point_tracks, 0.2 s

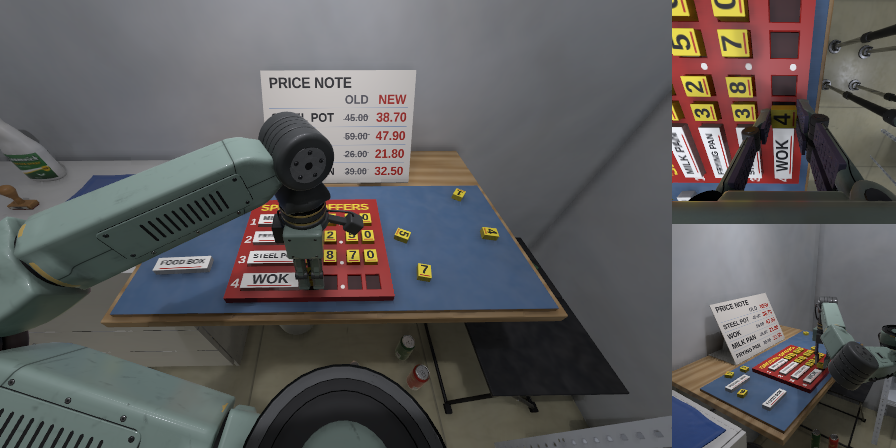R -45 87 462, 1 69 72, 2 72 -69, 31. Base. Head 4 46. Camera 460, 0 -70 -72
0: (304.8, 225.8, 0.375)
1: (311.5, 259.0, 0.479)
2: (310.1, 282.6, 0.444)
base: (0.000, 0.000, 0.000)
head: (0.076, 0.800)

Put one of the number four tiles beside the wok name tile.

0: (305.2, 229.4, 0.381)
1: (311.4, 267.9, 0.475)
2: (310.8, 277.8, 0.460)
